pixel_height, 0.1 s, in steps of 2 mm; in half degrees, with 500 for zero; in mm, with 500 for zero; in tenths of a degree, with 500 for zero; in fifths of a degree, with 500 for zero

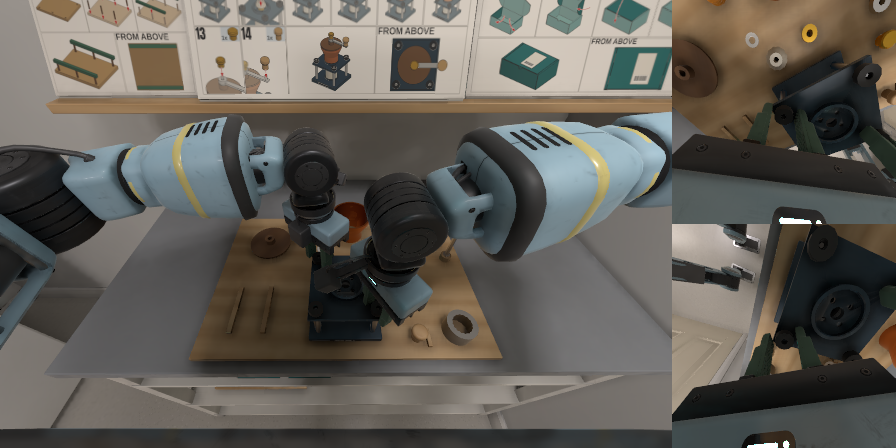R 69 380 177, 0 100 0, -53 0 85, 32. L -34 380 282, 1 100 -1, 74 -1 -67, 32. Base. Head 0 46. Camera 1350, 0 72 70, 100 0 0

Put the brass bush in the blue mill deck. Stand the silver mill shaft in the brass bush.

R377306487500500500507 L317254487500501500500 B500500500 E500499
